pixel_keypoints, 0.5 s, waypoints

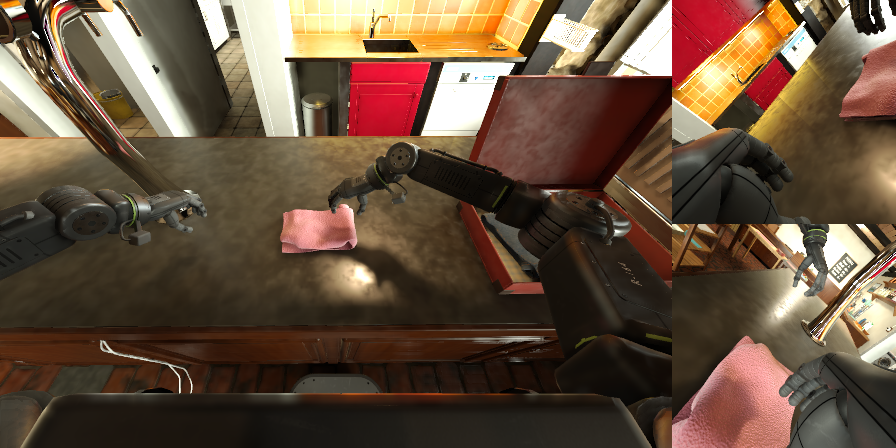R 30 -36 610, -14 60 79, -99 -11 -9, 55, tips 13 6 104, 17 73 105, 3 73 105, -10 73 102, -23 75 91. L -341 -8 542, 7 48 88, -41 81 -41, 32, tips 13 -17 105, 17 -62 105, 3 -62 105, -10 -62 102, -23 -64 92. Base. Head 0 52. Camera 556, 0 -61 -79

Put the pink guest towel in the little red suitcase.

R530451566526498557503492548t500503500i500496500m500497500r500497500l500496500 L321449499353505502365483497t500501500i500500500m500499500l500500500 B500500500
